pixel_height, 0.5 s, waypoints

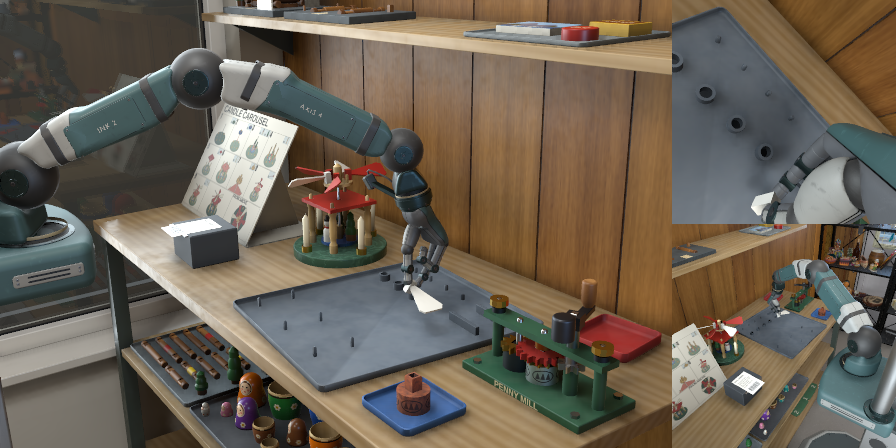R 122 556 1372, -32 91 -27, 83 41 38, 0, tips 15 37 124, 16 58 125, 7 44 65. Base. Camera 637, -1 31 95, 100 3 0

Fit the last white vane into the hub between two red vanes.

R386225139504478479500t501512496i502487496m500501498 B500500500
